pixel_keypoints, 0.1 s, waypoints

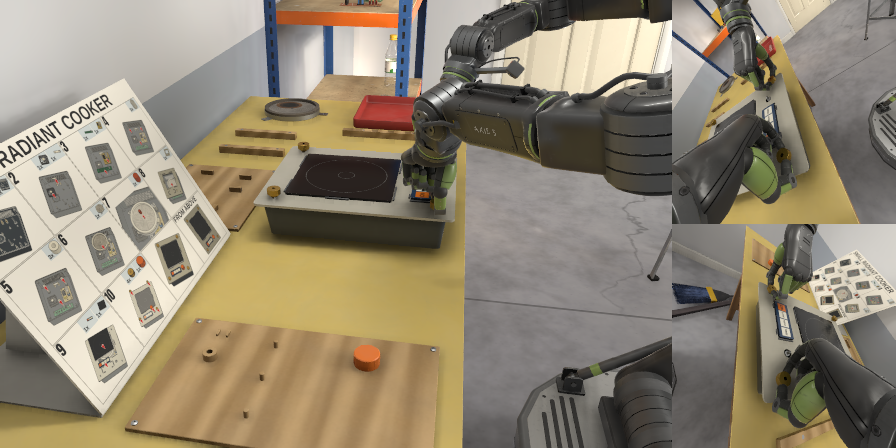R 197 -122 1153, 0 88 48, -66 36 -66, 8, tips 17 31 107, 18 62 108, 6 45 63, -10 42 56, -22 42 51. L 158 -24 969, 0 88 47, -2 47 -88, 8, tips 18 -31 106, 18 -62 108, 7 -45 63, -10 -43 56, -22 -42 51. Base. Camera 506, 0 -88 -47

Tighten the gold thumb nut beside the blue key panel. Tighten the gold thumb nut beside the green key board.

R608312501608403495598404507t501505498i501493497m500499500r500499501l500500500 L604368501595479505600471497t499501500i501504498m500501501r500501501l501501501
